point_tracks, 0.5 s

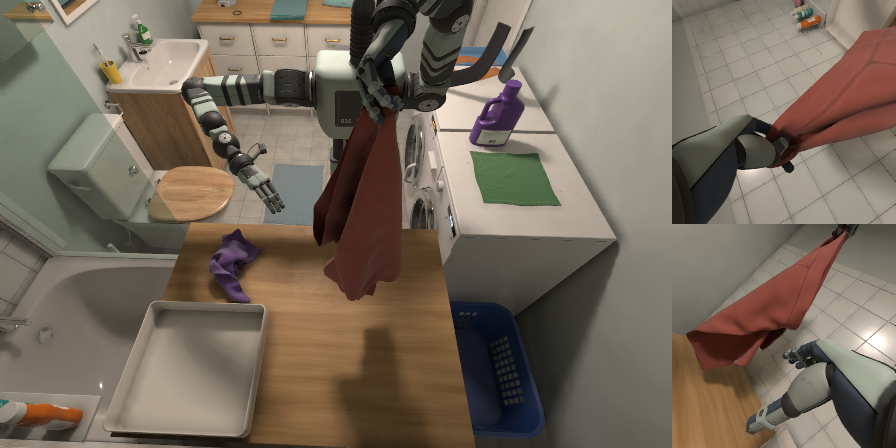R -165 -56 840, 41 80 43, 49 21 -85, 81, tips 13 -11 103, 17 86 105, 3 89 105, -11 90 102. L 87 -170 464, 43 90 -2, 86 -41 30, 0, tips 20 -59 94, 16 -69 108, 5 -28 99, -10 -56 103. Base. Camera 1821, 0 -58 -81
0: (249.7, 162.3, 0.788)
1: (267.5, 199.5, 0.883)
2: (279.7, 205.1, 0.797)
3: (0.013, -0.011, 0.103)
4: (0.017, 0.086, 0.105)
5: (0.003, 0.089, 0.105)
6: (-0.011, 0.090, 0.102)
10: (359.0, 35.0, 0.466)
11: (399.8, 105.4, 0.467)
12: (388.8, 109.4, 0.461)
13: (0.020, -0.059, 0.094)
14: (0.016, -0.069, 0.108)
15: (0.005, -0.028, 0.099)
16: (-0.010, -0.056, 0.103)
base: (0.000, 0.000, 0.000)

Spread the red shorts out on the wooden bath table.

0: (241.0, 161.7, 0.755)
1: (268.8, 195.2, 0.853)
2: (278.6, 201.6, 0.765)
4: (0.017, 0.088, 0.105)
5: (0.003, 0.090, 0.105)
6: (-0.011, 0.089, 0.102)
10: (368.6, 28.5, 0.476)
11: (402.2, 100.0, 0.472)
12: (390.5, 103.1, 0.468)
13: (0.018, -0.072, 0.082)
14: (0.016, -0.055, 0.107)
15: (0.005, -0.026, 0.098)
